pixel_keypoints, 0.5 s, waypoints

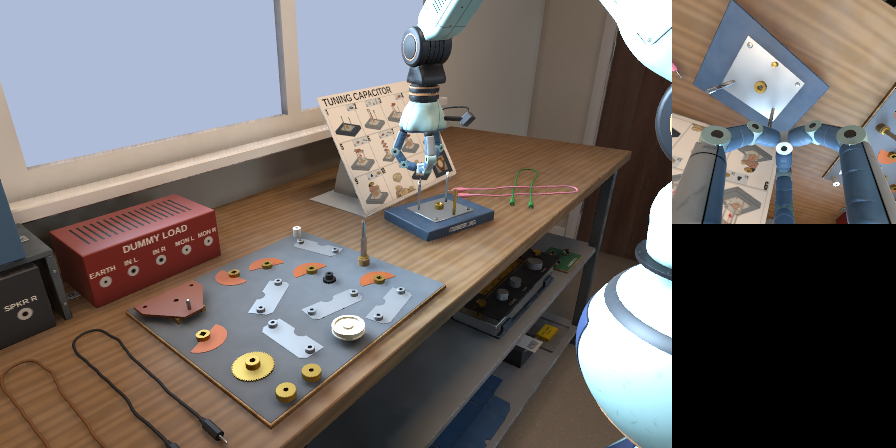R 181 -113 1000, 3 92 40, -77 28 -58, 11, tips 0 -13 132, 12 6 132, -12 7 132. Base. Camera 1234, -3 -91 -40

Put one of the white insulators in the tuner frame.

R585339527586420523580422530t500509494i486493489m514492489 B500500500
